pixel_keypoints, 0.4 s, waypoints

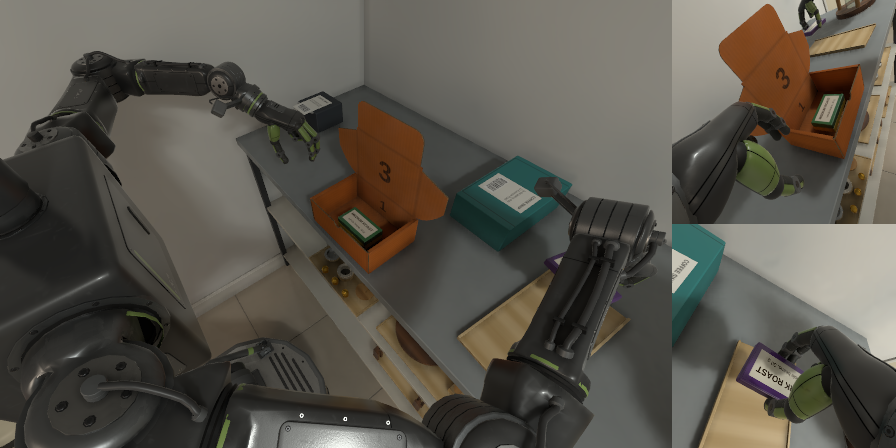R 427 90 537, 7 65 76, 94 -29 17, 53, tips 15 13 125, 24 81 126, 6 81 125, -10 42 56, -22 42 51. L -92 -164 751, 26 75 61, -95 8 31, 57, tips 15 -11 125, 24 -83 126, 6 -83 125, -10 -40 66, -22 -40 59. Base. Camera 1428, -7 -65 -75

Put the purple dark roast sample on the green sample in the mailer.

R672493532635569525661550529t500512499i500495500m499493499r500500501l501499500 L444326500446401502477395499t500500500i500499500m500500500r499500500l501500500
